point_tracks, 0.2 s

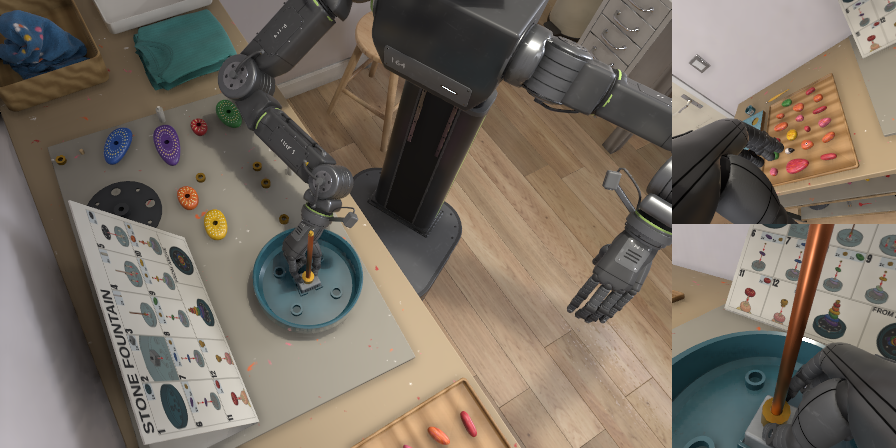R -58 105 1087, 17 81 56, -87 39 -30, 10, tips 11 24 104, 12 55 106, 5 38 52, -9 36 47, -18 35 43. L 390 94 829, -7 47 88, 55 -71 43, 81, tips 13 10 103, 18 -89 104, 3 -90 105, -11 -90 102, -24 -88 86. Base. Camera 1068, 7 -47 -88
0: (294.1, 226.9, 1.020)
1: (313.2, 271.1, 1.092)
2: (300.1, 277.3, 1.083)
3: (0.011, 0.024, 0.104)
4: (0.012, 0.055, 0.106)
5: (0.005, 0.038, 0.052)
6: (-0.009, 0.036, 0.047)
7: (-0.018, 0.035, 0.043)
10: (628.8, 250.9, 0.723)
11: (596.9, 259.6, 0.850)
12: (574.1, 308.9, 0.807)
13: (0.013, 0.010, 0.103)
14: (0.018, -0.089, 0.104)
15: (0.003, -0.090, 0.105)
16: (-0.011, -0.090, 0.102)
17: (-0.024, -0.088, 0.086)
base: (0.000, 0.000, 0.000)

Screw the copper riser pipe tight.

0: (295.6, 226.5, 1.020)
1: (313.2, 271.6, 1.091)
2: (299.7, 277.2, 1.082)
3: (0.012, 0.024, 0.104)
4: (0.012, 0.057, 0.106)
5: (0.005, 0.038, 0.053)
6: (-0.009, 0.035, 0.047)
10: (628.8, 250.6, 0.723)
11: (597.0, 259.5, 0.850)
12: (574.2, 308.8, 0.807)
